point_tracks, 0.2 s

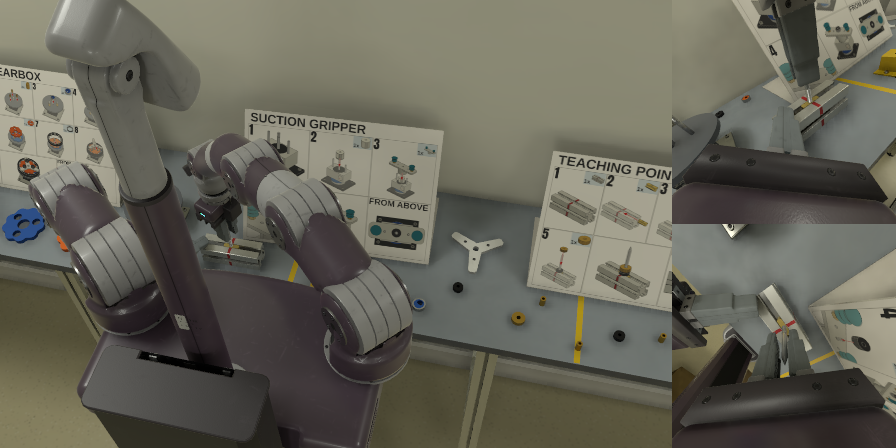R -232 15 1674, 6 61 79, 59 -66 47, 16. L -292 42 1702, 69 -45 57, 59 81 -7, 0. Base. Camera 1417, -5 -61 -79
0: (216.3, 193.8, 1.580)
1: (220.6, 235.7, 1.666)
2: (231.7, 224.4, 1.683)
10: (154.9, 269.2, 1.634)
11: (202.8, 246.0, 1.701)
12: (197.5, 238.6, 1.703)
base: (0.000, 0.000, 0.000)

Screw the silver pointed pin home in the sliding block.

0: (216.3, 193.5, 1.580)
1: (224.1, 236.2, 1.665)
2: (228.4, 222.8, 1.686)
10: (155.7, 269.8, 1.637)
11: (203.5, 247.6, 1.707)
12: (198.2, 240.1, 1.708)
